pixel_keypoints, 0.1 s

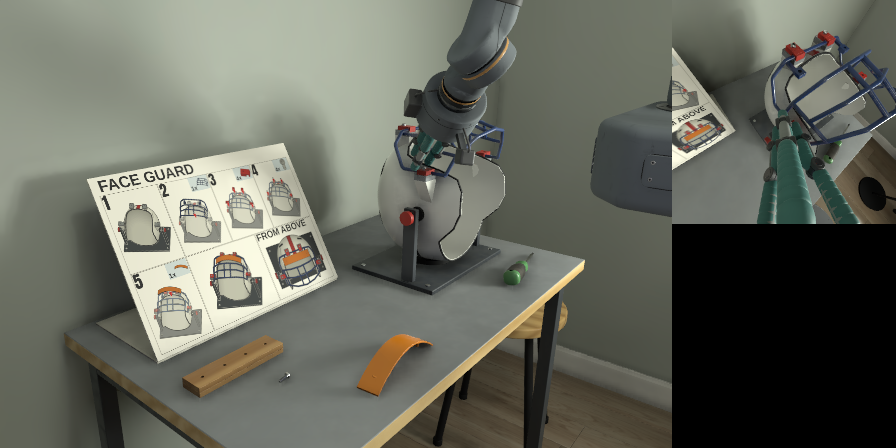R 158 -123 1053, -15 38 91, 56 -73 39, 19. Camera 472, 0 -95 -31

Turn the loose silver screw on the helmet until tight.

R604336492580404491588381492
